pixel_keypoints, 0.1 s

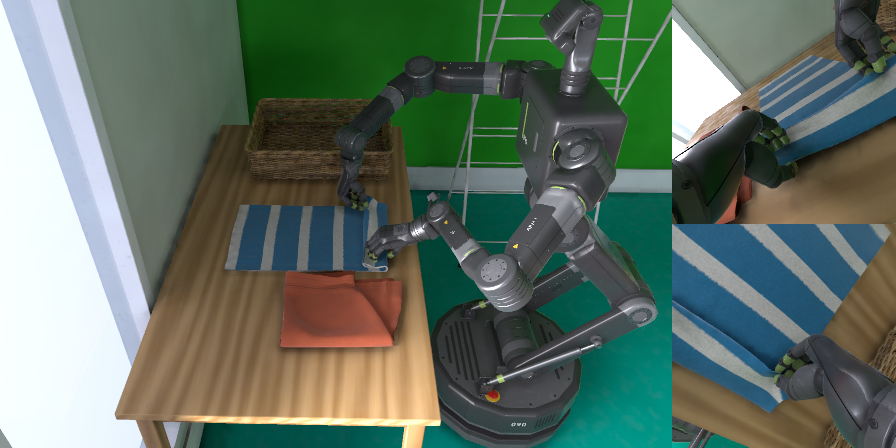R 85 -61 1755, 63 61 47, -77 49 40, 0, tips 17 42 123, 22 58 126, 3 54 125, -13 50 122, -27 52 109. L 131 80 1600, -24 65 72, 97 22 12, 30, tips 15 -25 124, 21 -69 125, 4 -70 125, -13 -68 122, -27 -70 109. Base. Camera 1080, 0 -78 -62

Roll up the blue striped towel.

R502430499528467500523471500t502528486i498481492m501493496r500500500l500501500 L558499500552544500537539500t500497500i500504500m500504500r500505500l500505500 B500500500
